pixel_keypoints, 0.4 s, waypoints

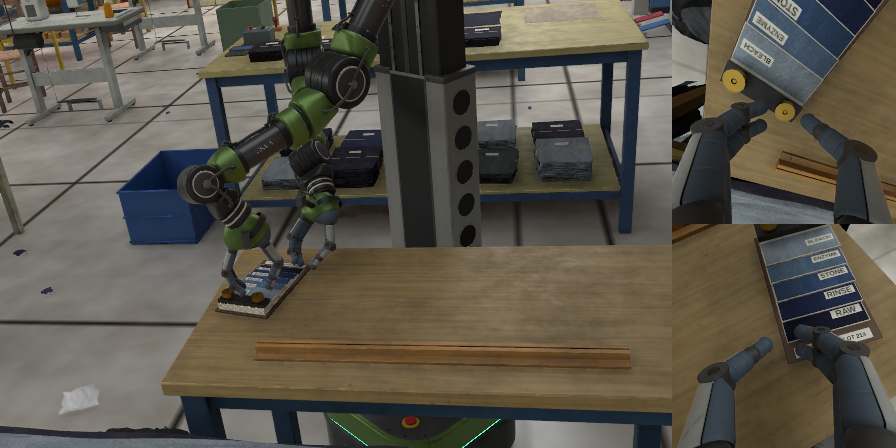R -64 78 1650, -28 95 -13, -82 -17 55, 24, tips 0 -21 145, 12 20 147, -12 20 147. L -161 119 1506, 9 90 43, 99 -12 4, 36, tips 0 27 145, 12 -26 147, -12 -26 146. Base. Camera 1670, -12 -89 -44

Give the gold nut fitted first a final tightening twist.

R485476502480557502461551504t500499500i500500500m500509502 L387502511410584504383580519t500501500i500500500m500500500 B499501500
